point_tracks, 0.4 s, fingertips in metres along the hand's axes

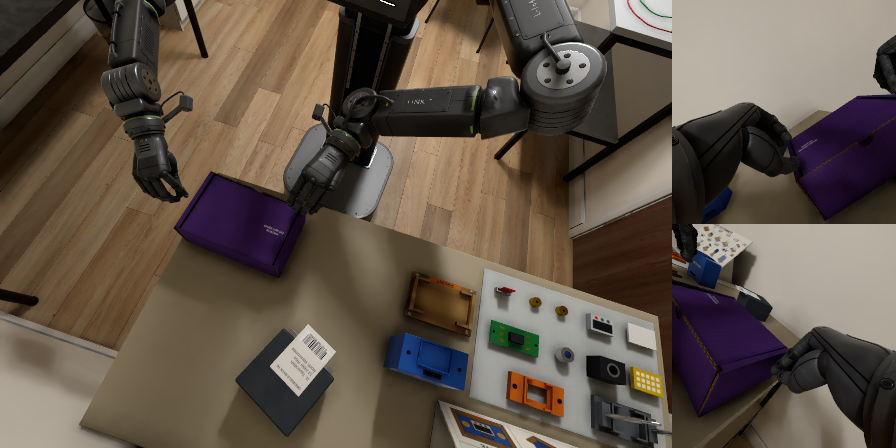R -303 -59 622, 18 67 72, 15 70 -70, 0, tips 10 39 101, 19 38 104, 3 44 105, -10 42 102, -23 44 92. L -72 -46 596, -51 68 53, 28 -45 85, 23, tips 13 -21 105, 18 -57 106, 3 -56 105, -11 -57 102, -23 -59 92. Base. Camera 653, 10 -39 -92
0: (142.3, 139.9, 0.536)
1: (180.8, 189.6, 0.629)
2: (178.8, 196.1, 0.615)
3 thumb: (0.010, 0.039, 0.101)
4 index: (0.019, 0.038, 0.104)
5 middle: (0.003, 0.044, 0.105)
6 ring: (-0.010, 0.042, 0.102)
7 little: (-0.023, 0.044, 0.092)
10: (328.2, 147.0, 0.533)
11: (300.8, 194.4, 0.615)
12: (292.1, 203.3, 0.578)
13 thumb: (0.013, -0.021, 0.105)
14 index: (0.018, -0.057, 0.106)
15 middle: (0.003, -0.056, 0.105)
16 ring: (-0.011, -0.057, 0.102)
17 little: (-0.023, -0.059, 0.092)
base: (0.000, 0.000, 0.000)

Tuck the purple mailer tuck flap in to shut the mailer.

0: (163.0, 154.3, 0.552)
1: (197.0, 200.1, 0.647)
2: (195.5, 206.8, 0.633)
3 thumb: (0.009, 0.039, 0.101)
4 index: (0.021, 0.041, 0.105)
5 middle: (0.002, 0.044, 0.106)
10: (345.3, 204.4, 0.461)
11: (312.3, 240.9, 0.552)
12: (300.9, 251.0, 0.526)
13 thumb: (0.013, -0.024, 0.105)
14 index: (0.018, -0.054, 0.106)
15 middle: (0.003, -0.054, 0.105)
16 ring: (-0.011, -0.055, 0.102)
17 little: (-0.023, -0.057, 0.092)
